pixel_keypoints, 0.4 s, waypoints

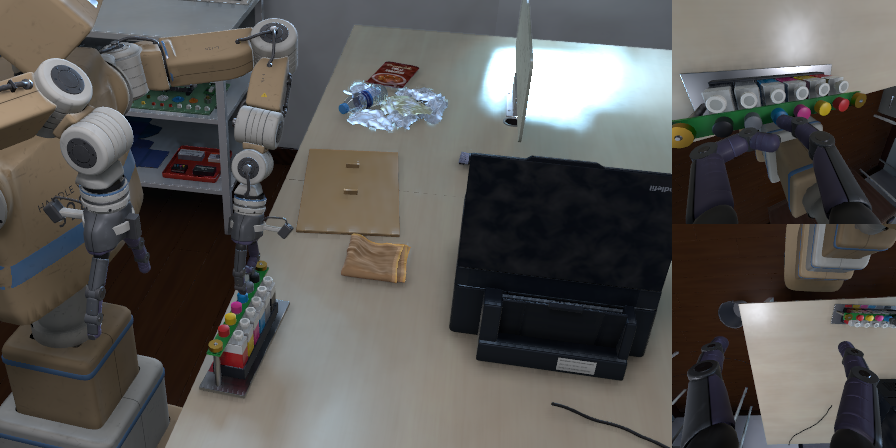R -294 96 1138, -2 84 55, 25 -52 81, 126, tips 0 -74 146, 0 74 147. L -177 120 1582, -10 97 23, -22 20 -95, 0, tips 0 -1 146, 0 -12 109. Base. Camera 1094, 2 -84 -55

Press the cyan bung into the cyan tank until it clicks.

R274495500259654500308559500t500500500i500500500 L412512506405605506408600506t500501501i500500500 B500500500
